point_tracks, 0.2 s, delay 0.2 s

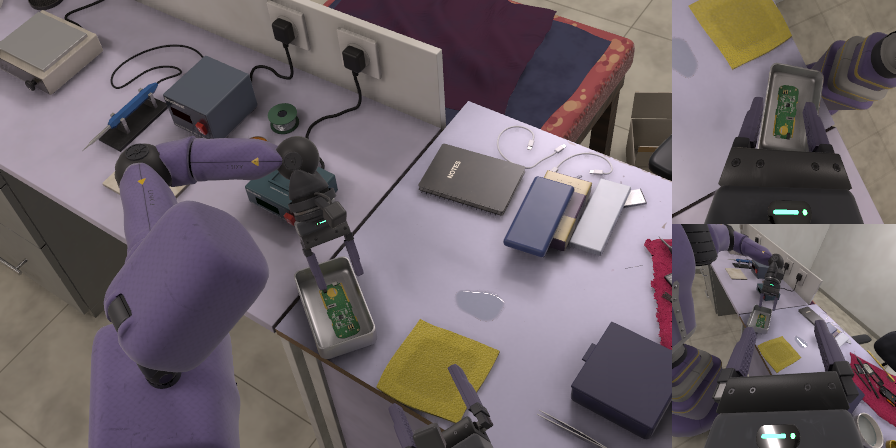R 98 184 942, -30 -68 67, 78 -58 -23, 68. L 4 73 1288, 34 93 13, -93 35 -12, 46. Camera 1142, -13 -61 -78
0: (473.4, 495.5, 0.861)
1: (394.3, 417.6, 0.952)
2: (461.2, 373.5, 0.932)
10: (309.9, 195.8, 1.272)
11: (316.8, 281.4, 1.284)
12: (359.1, 265.0, 1.291)

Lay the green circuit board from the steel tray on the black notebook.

0: (473.6, 495.4, 0.862)
1: (394.6, 417.5, 0.952)
2: (461.5, 373.4, 0.932)
10: (306.9, 207.5, 1.279)
11: (312.0, 292.8, 1.290)
12: (354.7, 277.5, 1.296)
